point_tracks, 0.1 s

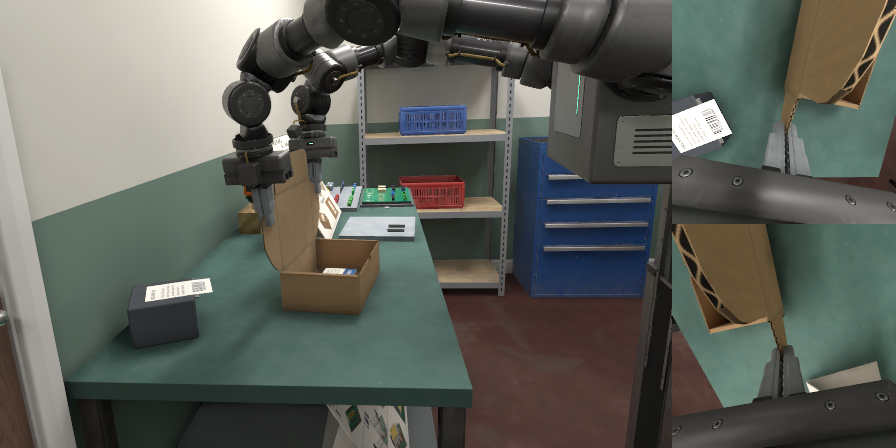R -51 -86 1168, 4 99 10, -97 2 24, 2. L -126 -9 875, 11 93 36, 96 -1 -27, 2. Base. Camera 396, -4 -97 -24
0: (311.7, 137.7, 1.156)
1: (318.5, 187.5, 1.165)
2: (309.8, 187.8, 1.171)
10: (254.3, 153.7, 0.832)
11: (271.3, 218.0, 0.872)
12: (260.2, 218.2, 0.878)
base: (0.000, 0.000, 0.000)

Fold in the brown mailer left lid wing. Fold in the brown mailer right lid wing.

0: (311.9, 137.8, 1.156)
1: (318.3, 187.6, 1.166)
2: (310.4, 187.9, 1.171)
10: (254.7, 153.9, 0.832)
11: (271.2, 218.1, 0.873)
12: (261.0, 218.3, 0.878)
